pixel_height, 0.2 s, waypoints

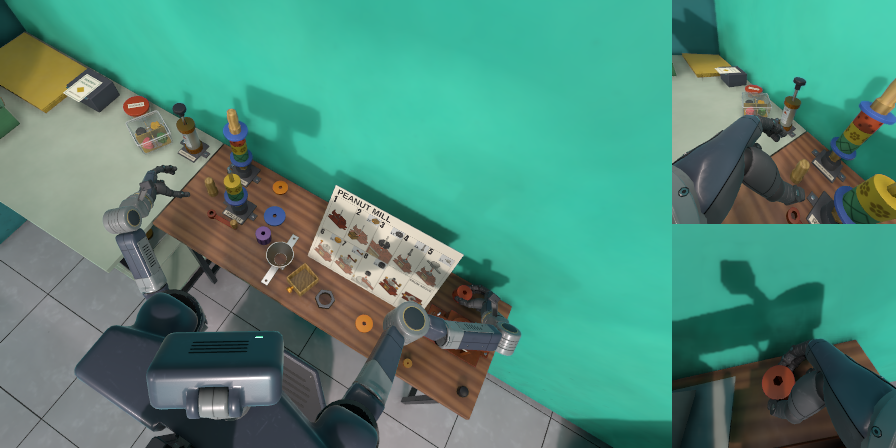R 531 1211 337, -52 73 45, 80 23 56, 46, tips 15 15 124, 24 75 125, 7 77 125, -10 40 62, -21 40 56. L -386 1063 623, 63 64 43, 56 1 -83, 81, tips 15 1 124, 24 -95 126, 6 -95 126, -10 -40 66, -21 -39 59. Base. Camera 1245, 8 90 43, 100 -9 0

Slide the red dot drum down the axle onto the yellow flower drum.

R466292055500499500485t501518497i499492499m500490498r500500497l500500499 L178181182500500500500t501500500i500500500m500500500r500500500l500500500 B500500500
